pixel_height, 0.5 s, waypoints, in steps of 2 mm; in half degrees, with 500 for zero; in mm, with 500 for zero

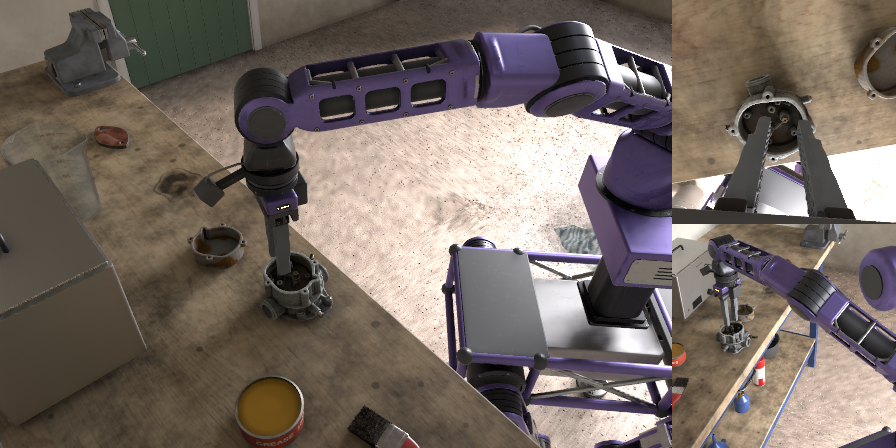R -82 566 544, -1 100 1, -39 -1 92, 26. Camera 1548, 0 68 73, 100 0 0

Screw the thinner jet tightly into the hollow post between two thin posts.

R294219522494455538522
